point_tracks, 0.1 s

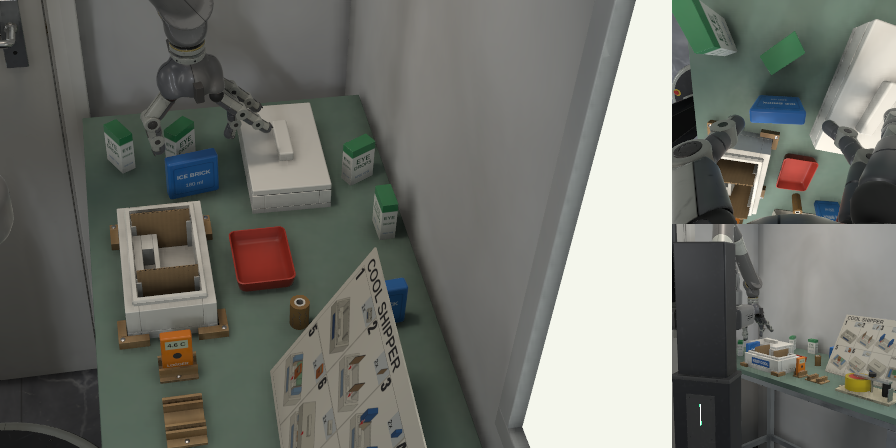R -251 -156 1989, -3 72 69, 93 -23 28, 107, tips 0 -66 176, 30 125 156, 0 64 178, -30 124 158. Base. Camera 1394, 4 -72 -69
0: (189.2, 80.4, 1.906)
1: (158.6, 142.8, 1.971)
2: (227.8, 127.6, 2.006)
3: (0.000, -0.066, 0.176)
4: (0.030, 0.125, 0.156)
5: (0.000, 0.064, 0.178)
6: (-0.030, 0.124, 0.158)
base: (0.000, 0.000, 0.000)

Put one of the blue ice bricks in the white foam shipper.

0: (186.5, 82.8, 1.904)
1: (155.7, 145.1, 1.969)
2: (225.7, 130.1, 2.004)
3: (0.000, -0.066, 0.175)
4: (0.030, 0.125, 0.157)
5: (0.000, 0.065, 0.178)
6: (-0.030, 0.125, 0.157)
